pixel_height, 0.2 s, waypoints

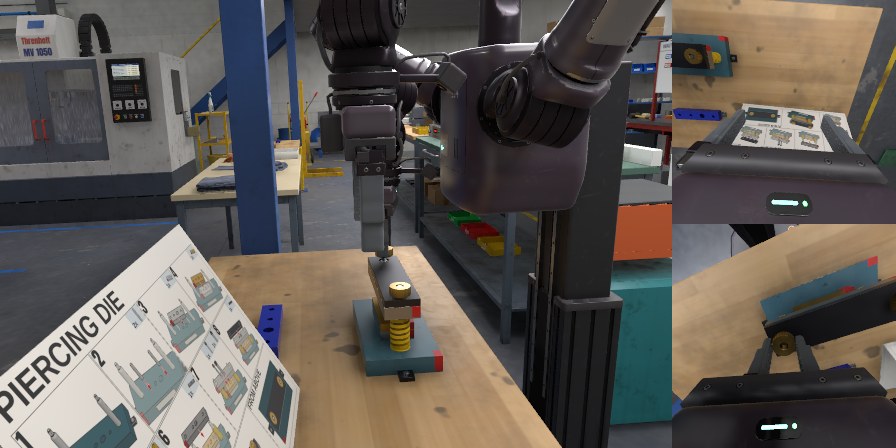R 79 286 921, 0 100 0, -20 0 -98, 33. L 27 135 523, 0 100 1, 2 1 -100, 110. Base. Camera 431, -1 25 97, 100 4 0

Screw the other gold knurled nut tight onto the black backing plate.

R383249140500501500467 L367221297500499500500 B499500500
